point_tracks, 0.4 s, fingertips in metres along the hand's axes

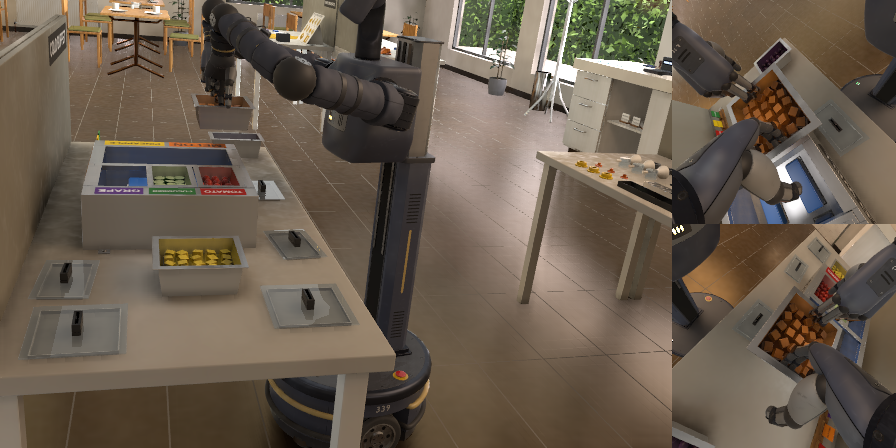R -337 -381 1963, -18 75 63, 21 66 -72, 61, tips 15 9 124, 24 85 125, 6 85 125, -10 40 66, -21 39 60. L -285 -308 1775, 0 100 1, 26 2 -96, 61, tips 15 -10 124, 23 -85 125, 6 -85 125, -10 -40 67, -21 -39 59. Base. Camera 576, 9 -94 -34
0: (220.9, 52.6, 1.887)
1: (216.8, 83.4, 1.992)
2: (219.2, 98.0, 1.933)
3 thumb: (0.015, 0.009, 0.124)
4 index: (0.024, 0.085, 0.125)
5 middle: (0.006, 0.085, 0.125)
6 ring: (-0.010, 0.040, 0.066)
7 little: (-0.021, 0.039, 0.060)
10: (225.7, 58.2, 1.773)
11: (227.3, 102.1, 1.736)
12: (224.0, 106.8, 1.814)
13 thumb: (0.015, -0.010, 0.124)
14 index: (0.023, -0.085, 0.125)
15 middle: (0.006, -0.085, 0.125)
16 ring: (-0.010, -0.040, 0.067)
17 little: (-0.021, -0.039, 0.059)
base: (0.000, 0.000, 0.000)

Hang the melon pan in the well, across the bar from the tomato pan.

0: (209.9, 55.9, 1.802)
1: (206.5, 88.6, 1.903)
2: (207.9, 101.1, 1.858)
4 index: (0.022, 0.055, 0.120)
5 middle: (0.005, 0.056, 0.117)
10: (214.1, 62.6, 1.676)
11: (215.6, 108.9, 1.644)
12: (213.0, 113.5, 1.705)
13 thumb: (0.015, -0.009, 0.124)
14 index: (0.021, -0.055, 0.120)
15 middle: (0.005, -0.057, 0.117)
16 ring: (-0.009, -0.040, 0.066)
